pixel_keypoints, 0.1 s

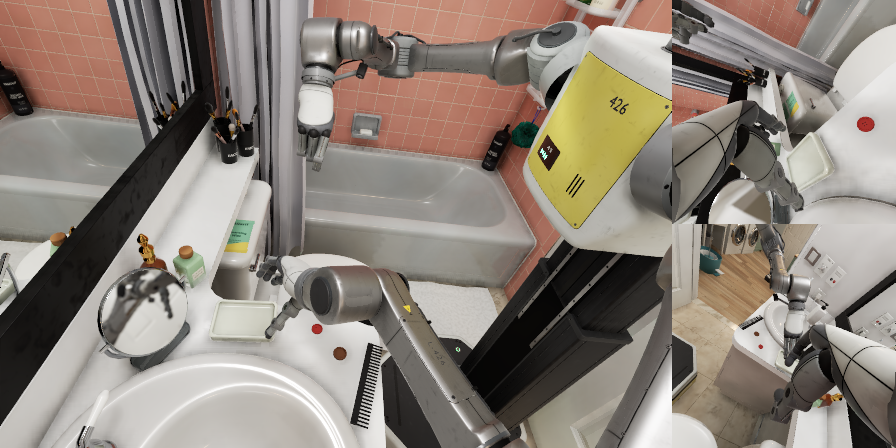R -38 -130 730, -12 74 67, -4 67 -74, 24, tips 15 23 122, 17 79 123, 7 47 80, -11 44 71. L -117 149 656, -60 62 51, 15 71 -69, 101, tips 9 8 133, 25 -106 137, 6 -110 135, -11 -111 131. Camera 660, 11 -73 -67

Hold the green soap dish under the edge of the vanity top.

R490340510484411509486429510t500500500i500500500m500499500r500499499 L473570524436663520438578526t500500500i500495498m500500500r500500500
